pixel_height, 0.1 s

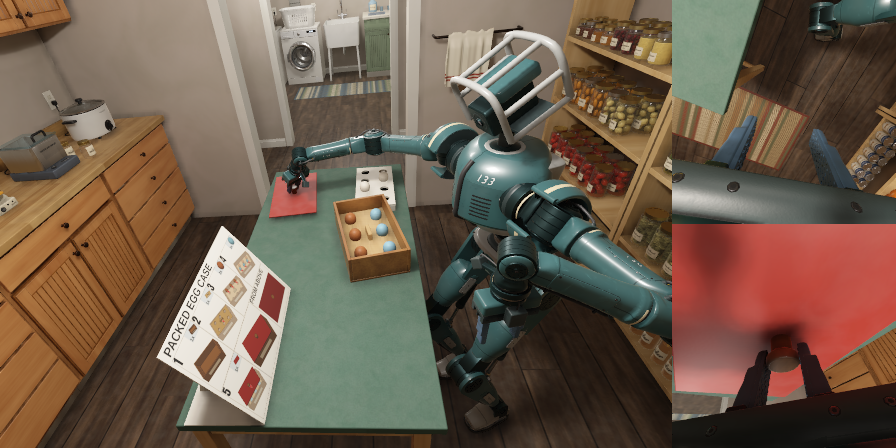R -275 801 1406, -32 88 36, -74 1 -67, 31. L 267 660 482, 0 100 0, 99 0 14, 60. Base. Camera 839, -6 58 81, 99 10 0

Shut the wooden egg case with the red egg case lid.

R291183073500500501469 L498333179 B500500500
